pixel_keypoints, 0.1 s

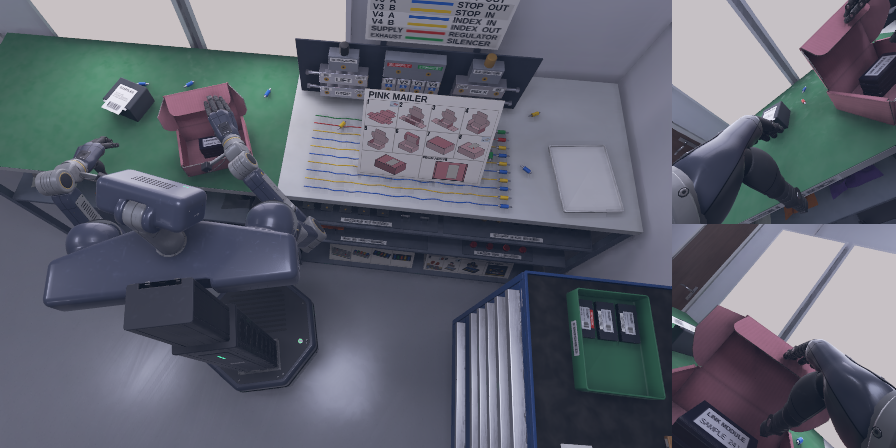R -396 -344 1376, -35 -40 85, -29 -81 -51, 96, tips 15 -12 123, 21 101 126, 4 111 124, -13 107 122, -28 103 103. L -714 -196 1335, 4 12 99, -8 99 -12, 96, tips 14 12 123, 21 -106 124, 4 -106 125, -12 -107 122, -28 -103 103. Base. Camera 2140, -1 -38 -92

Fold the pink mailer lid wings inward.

R383354497387367497371318497t500500500i499497500m500494501r500499500l500501499 L253390500t500500500i500500500m500500500r500500500l500499499 B500500500
